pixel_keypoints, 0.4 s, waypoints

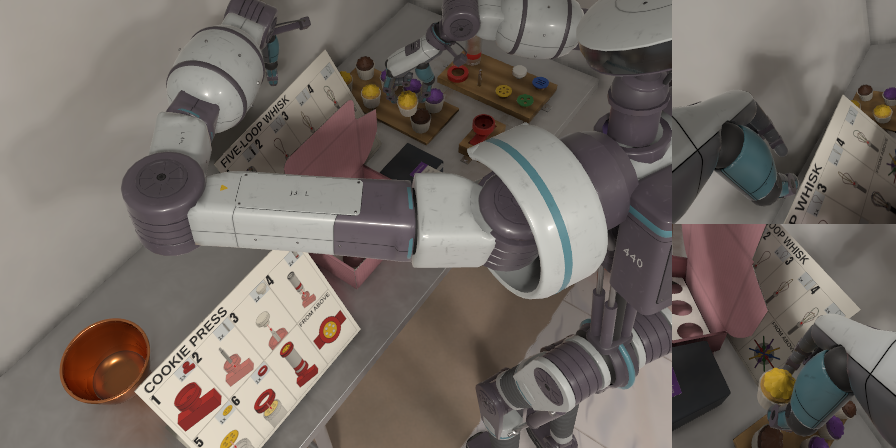R 173 -310 1652, 9 56 82, -99 -1 12, 27, tips 22 24 153, 22 89 155, 9 55 88. L -145 -336 1487, 11 58 81, 28 76 -58, 14, tips 22 -33 153, 23 -82 154, 9 -54 93. Base. Camera 2159, -10 -58 -81

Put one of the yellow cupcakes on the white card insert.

R572318432581374436564375435t500501501i501497499m500500500 L422204500435279499431262501t500500500i500500500m500500500 B500500500
